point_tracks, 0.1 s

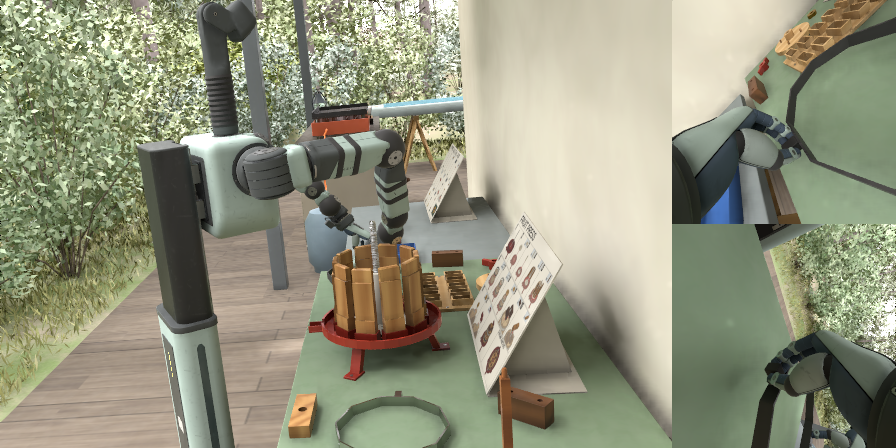R 71 170 1949, 13 77 62, -99 8 11, 8, tips 12 28 104, 20 49 106, 4 49 105, -8 34 49. L 91 109 2180, 9 99 7, -99 8 11, 9, tips 13 -29 105, 20 -50 106, 6 -51 105, -9 -35 49. Base. Camera 686, -10 -97 -24
0: (355.7, 251.5, 1.874)
1: (365.3, 282.9, 1.947)
2: (355.3, 283.6, 1.950)
3: (0.012, 0.028, 0.104)
4: (0.020, 0.049, 0.106)
5: (0.004, 0.049, 0.105)
6: (-0.008, 0.034, 0.049)
10: (360.6, 219.8, 2.171)
11: (359.3, 257.9, 2.181)
12: (368.3, 257.2, 2.178)
13: (0.013, -0.029, 0.105)
14: (0.020, -0.050, 0.106)
15: (0.006, -0.051, 0.105)
16: (-0.009, -0.035, 0.049)
base: (0.000, 0.000, 0.000)

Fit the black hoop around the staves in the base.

0: (347.7, 233.1, 1.866)
1: (357.3, 265.6, 1.938)
2: (350.2, 265.9, 1.941)
3: (0.015, 0.053, 0.093)
4: (0.018, 0.036, 0.100)
5: (0.004, 0.036, 0.098)
6: (-0.008, 0.035, 0.048)
10: (359.4, 203.5, 2.161)
11: (359.1, 241.8, 2.171)
12: (365.4, 241.4, 2.168)
13: (0.016, -0.053, 0.094)
14: (0.018, -0.037, 0.101)
15: (0.005, -0.041, 0.100)
16: (-0.009, -0.036, 0.047)
